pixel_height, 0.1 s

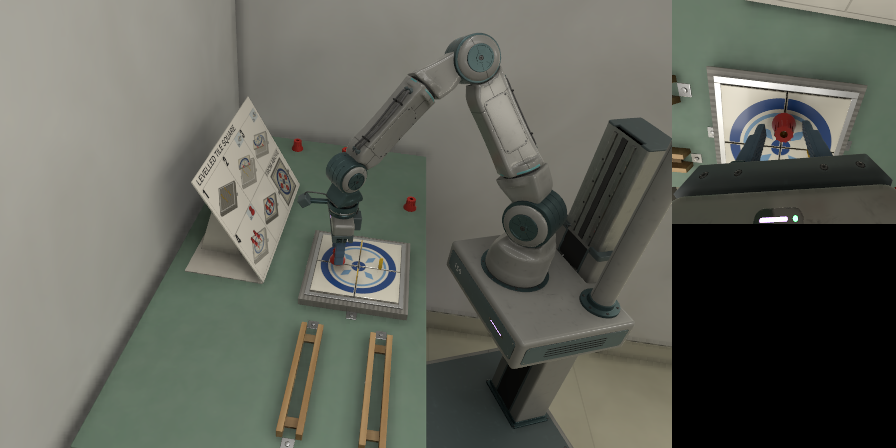R 68 848 962, -1 100 0, -7 0 100, 52. Base. Camera 915, 5 62 78, 100 -7 0

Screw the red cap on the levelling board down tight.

R337251067500499500500 B500500500
